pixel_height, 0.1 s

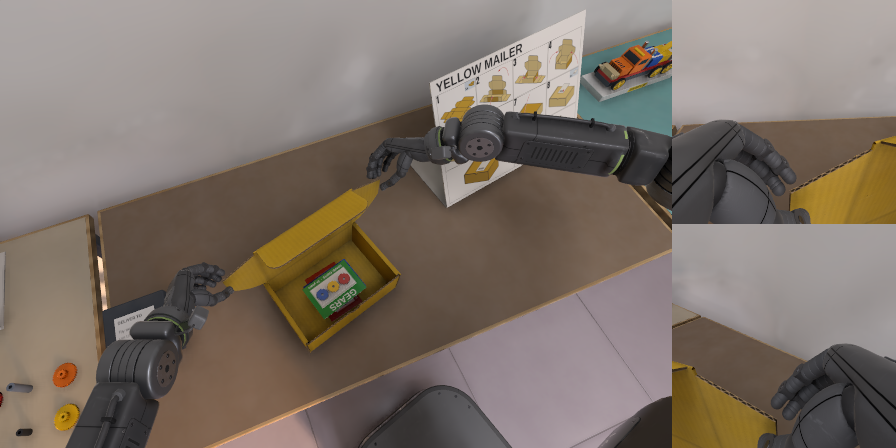R 65 605 412, -51 77 -39, -62 0 79, 20, tips 12 23 105, 18 56 105, 3 55 105, -11 56 102, -23 56 91. L -208 607 207, 52 77 38, 59 0 -81, 20, tips 13 -23 104, 18 -57 105, 3 -56 105, -11 -55 102, -23 -59 92. Base. Camera 793, -2 89 46, 100 3 0

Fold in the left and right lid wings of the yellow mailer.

R372183188500502500496t500501500i500498500m500498500r500499500l500499500 L230278187500498500496t500498499i500501500m500502500r500501500l501504500
